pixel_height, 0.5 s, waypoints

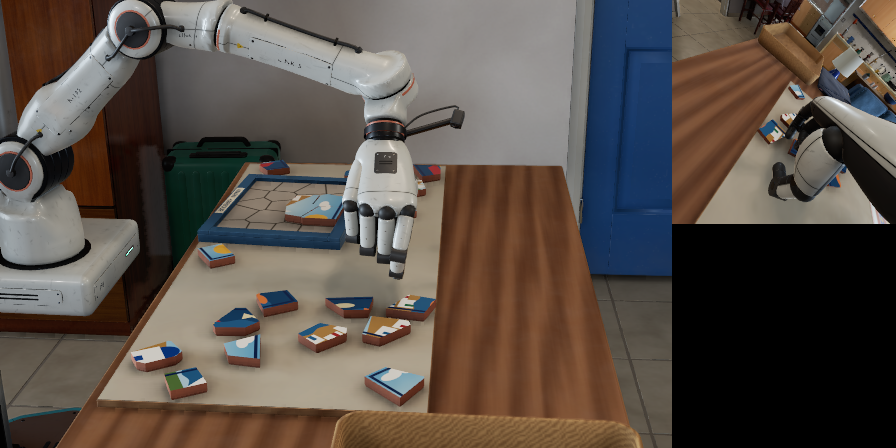R 75 634 1408, -1 100 1, -8 1 -100, 32, tips 22 30 158, 23 104 160, 9 62 105, -14 58 93, -30 55 85. Base. Camera 697, -1 37 93, 100 3 0

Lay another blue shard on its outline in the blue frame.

R412295041498534501499t501501500i500500500m500500499r500500500l500500500
